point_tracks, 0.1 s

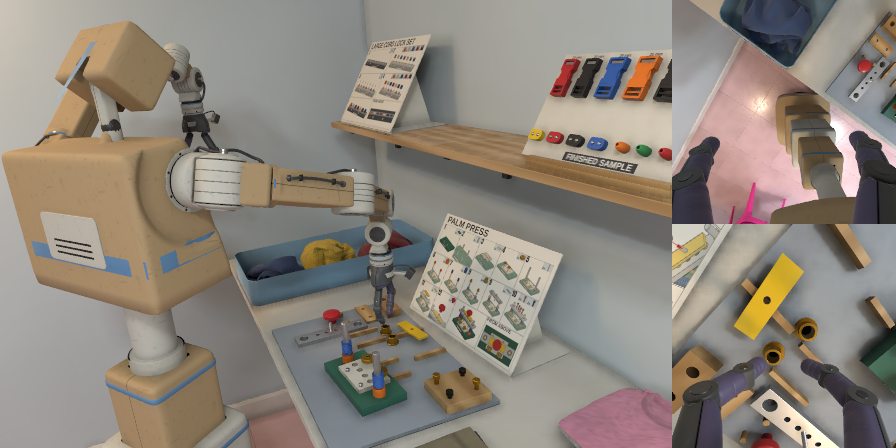R 131 239 1392, 10 95 29, -44 31 -84, 34, tips 0 -26 146, 0 25 147. L -375 -161 1482, 10 95 30, 83 9 -55, 126, tips 0 75 146, 0 -74 147. Base. Camera 1497, -10 -95 -30
0: (381.4, 271.6, 1.357)
1: (388.4, 309.1, 1.415)
2: (381.0, 318.2, 1.370)
3: (0.000, -0.026, 0.146)
4: (0.000, 0.025, 0.147)
10: (194.2, 122.9, 1.446)
11: (220.4, 166.5, 1.443)
12: (184.3, 165.1, 1.522)
13: (0.000, 0.075, 0.146)
14: (0.000, -0.074, 0.147)
base: (0.000, 0.000, 0.000)

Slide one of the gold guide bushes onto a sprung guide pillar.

0: (380.6, 272.8, 1.374)
1: (387.7, 309.6, 1.432)
2: (380.4, 318.8, 1.387)
10: (194.0, 122.9, 1.446)
11: (220.3, 166.5, 1.442)
12: (184.2, 165.0, 1.522)
